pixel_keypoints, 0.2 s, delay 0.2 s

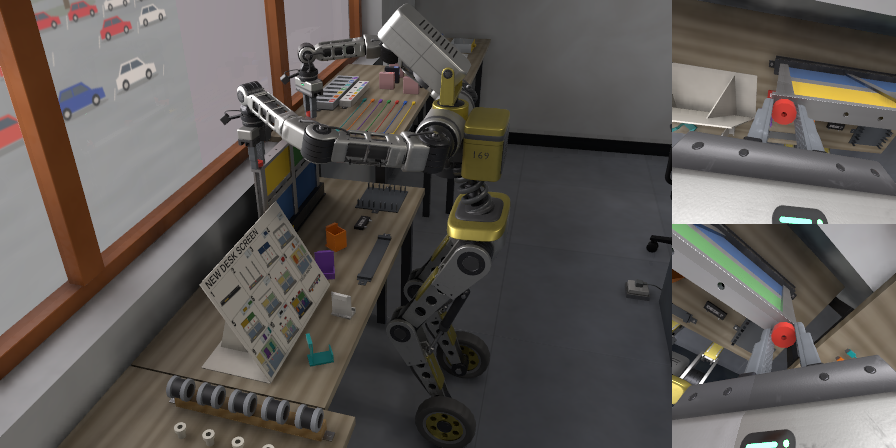R -89 -393 2150, 4 87 50, -54 -40 74, 28. L -230 -181 1791, 3 86 50, 40 -47 79, 29. Base. Camera 1055, -4 -87 -50

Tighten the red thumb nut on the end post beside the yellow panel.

R472283500479337496469329504 L418350500428400504415414495
